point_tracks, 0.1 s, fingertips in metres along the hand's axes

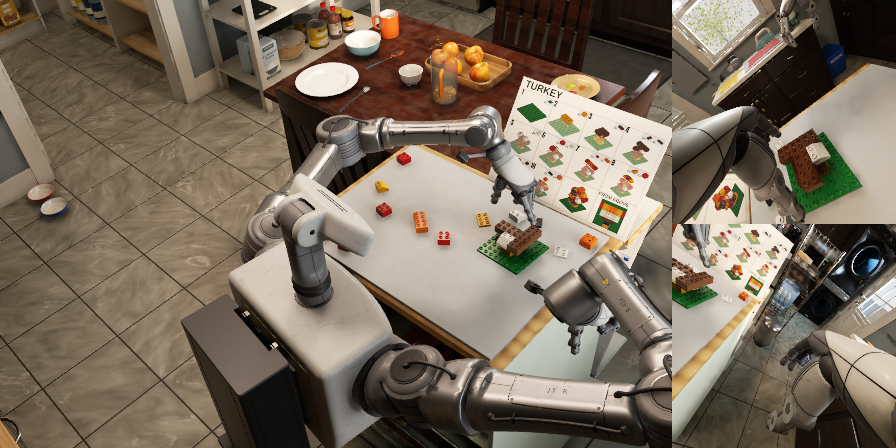R 501 218 1371, 11 73 67, 80 -47 38, 74, tips 11 6 134, 25 96 135, 7 96 135, -11 43 71. L 434 -31 1699, 12 73 67, -69 -43 59, 73, tips 9 9 133, 16 -112 134, 7 -47 81, -11 -43 71. Base. Camera 1291, -11 -73 -67
0: (596.2, 292.8, 1.290)
1: (571.8, 345.8, 1.353)
2: (603.1, 320.6, 1.389)
3 thumb: (0.011, 0.006, 0.134)
4 index: (0.025, 0.096, 0.135)
5 middle: (0.007, 0.096, 0.135)
6 ring: (-0.011, 0.043, 0.071)
10: (514.7, 172.2, 1.618)
11: (496.4, 202.5, 1.726)
12: (527.8, 218.3, 1.672)
13 thumb: (0.009, 0.009, 0.133)
14 index: (0.016, -0.112, 0.134)
15 middle: (0.007, -0.047, 0.081)
16 ring: (-0.011, -0.043, 0.071)
base: (0.000, 0.000, 0.000)

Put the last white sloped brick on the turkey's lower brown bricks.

0: (596.3, 292.9, 1.290)
1: (571.8, 346.0, 1.353)
2: (603.2, 320.5, 1.389)
3 thumb: (0.012, 0.005, 0.134)
4 index: (0.026, 0.096, 0.135)
6 ring: (-0.011, 0.044, 0.071)
10: (514.6, 170.3, 1.617)
11: (497.7, 201.4, 1.722)
12: (526.3, 215.8, 1.673)
13 thumb: (0.010, 0.002, 0.133)
14 index: (0.016, -0.105, 0.135)
16 ring: (-0.011, -0.043, 0.072)
